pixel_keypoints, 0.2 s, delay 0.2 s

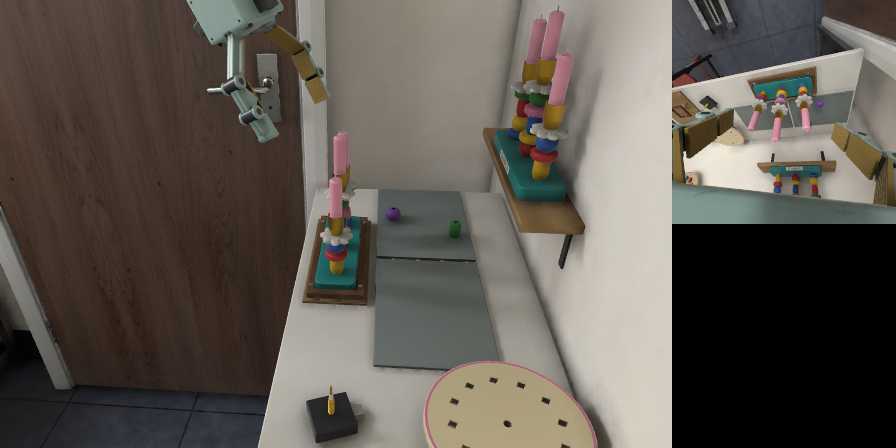R -63 -178 898, 46 84 29, 42 -50 76, 176. Base. Camera 599, -1 -84 -54

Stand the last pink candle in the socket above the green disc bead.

done
